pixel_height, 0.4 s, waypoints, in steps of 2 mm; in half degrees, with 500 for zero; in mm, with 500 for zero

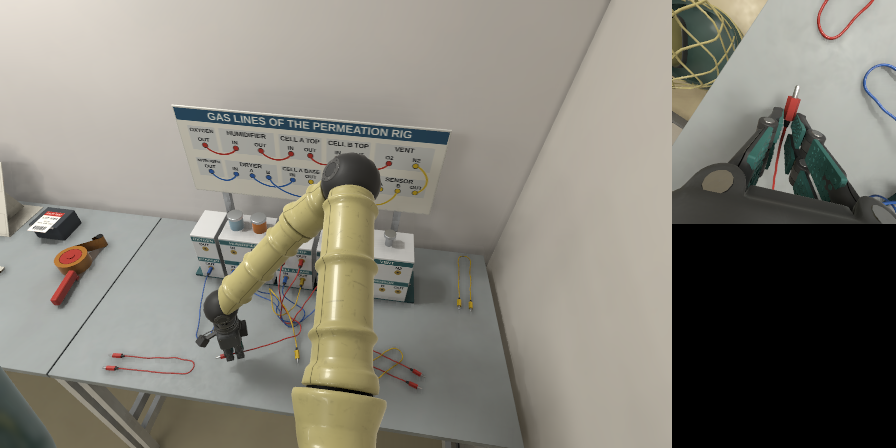R -272 1025 542, -1 100 0, -27 -1 96, 13. Camera 1945, 2 68 73, 100 -3 0

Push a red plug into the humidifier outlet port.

R238330481499564500487
